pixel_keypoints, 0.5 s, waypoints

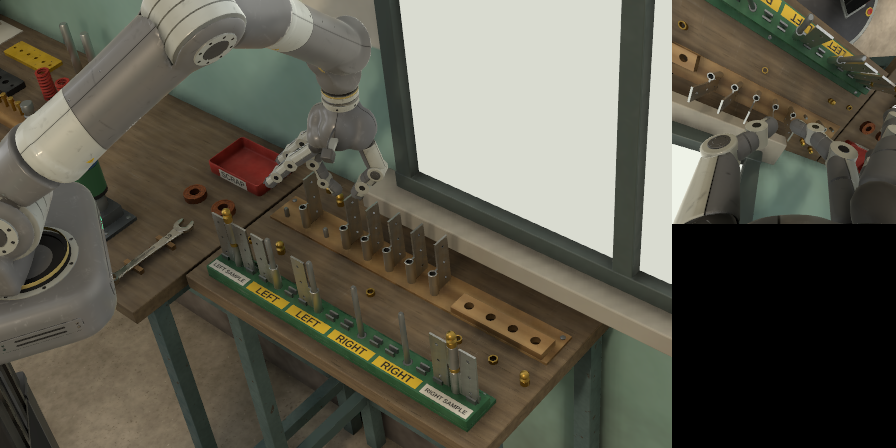R 17 -64 1864, 6 74 67, -95 -16 25, 16, tips 0 -21 176, 30 125 157, 0 18 178, -30 125 157. Camera 1365, -14 -74 -65

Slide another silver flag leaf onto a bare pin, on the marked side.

R525368527536452526523443529t500500500i500500500m500500500r500500500
